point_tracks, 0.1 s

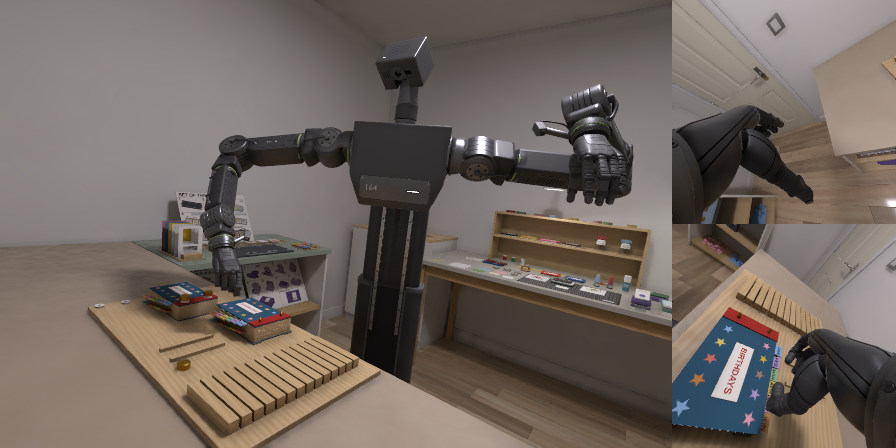R -260 177 872, -5 99 15, 53 16 -83, 18, tips 14 18 91, 14 60 91, 5 36 62, -8 34 55, -17 33 50. L 428 -46 609, -10 99 12, 29 -8 95, 81, tips 13 10 103, 18 -89 104, 3 -90 105, -11 -90 102, -24 -88 86. Base. Camera 400, 10 -99 -12
0: (231.7, 246.8, 0.854)
1: (229.2, 291.2, 0.888)
2: (233.4, 296.2, 0.856)
3: (0.014, 0.018, 0.091)
4: (0.014, 0.060, 0.091)
5: (0.005, 0.036, 0.062)
6: (-0.008, 0.034, 0.055)
7: (-0.017, 0.033, 0.050)
10: (593.2, 126.7, 0.595)
11: (569.7, 196.5, 0.657)
12: (592.1, 197.2, 0.561)
13: (0.013, 0.010, 0.103)
14: (0.018, -0.089, 0.104)
15: (0.003, -0.090, 0.105)
16: (-0.011, -0.090, 0.102)
17: (-0.024, -0.088, 0.086)
base: (0.000, 0.000, 0.000)

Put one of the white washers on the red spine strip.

0: (202.2, 242.8, 0.877)
1: (201.7, 286.3, 0.911)
2: (201.0, 291.2, 0.875)
4: (0.014, 0.061, 0.092)
5: (0.005, 0.036, 0.063)
7: (-0.018, 0.033, 0.050)
10: (593.2, 126.8, 0.595)
11: (569.8, 196.5, 0.657)
12: (592.2, 197.3, 0.561)
